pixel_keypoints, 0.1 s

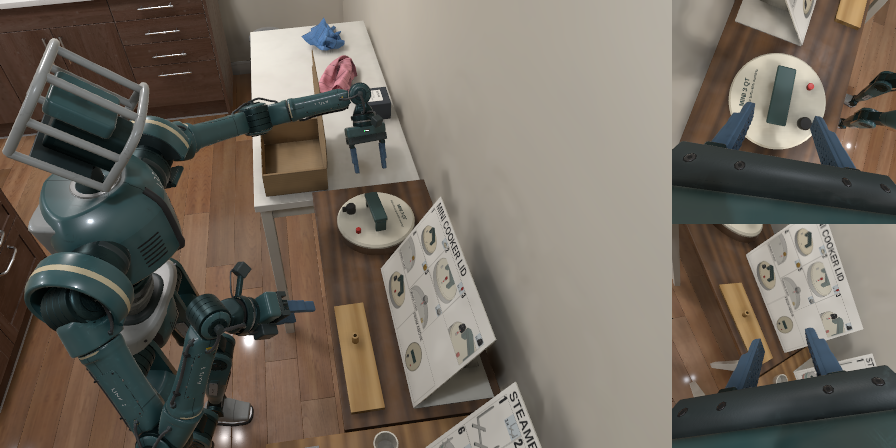R -74 176 1055, 69 9 72, 66 -46 -59, 51. L 100 -166 1537, 16 96 25, -97 19 -12, 70. Base. Camera 1196, -5 -69 -72

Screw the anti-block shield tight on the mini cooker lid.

R414633500 L527352500 B500500500
